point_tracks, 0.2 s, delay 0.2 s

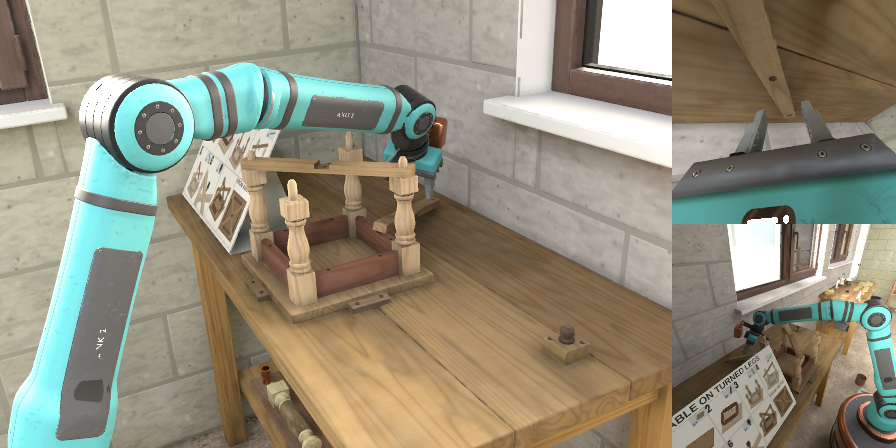R 174 -75 1405, 17 61 78, -87 -27 40, 48. Base. Camera 570, -7 -92 -39
0: (411.2, 149.4, 1.311)
1: (430.5, 192.0, 1.391)
2: (401.3, 184.2, 1.418)
base: (0.000, 0.000, 0.000)

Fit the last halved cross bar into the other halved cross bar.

0: (411.0, 155.0, 1.319)
1: (430.0, 197.0, 1.398)
2: (400.7, 189.2, 1.425)
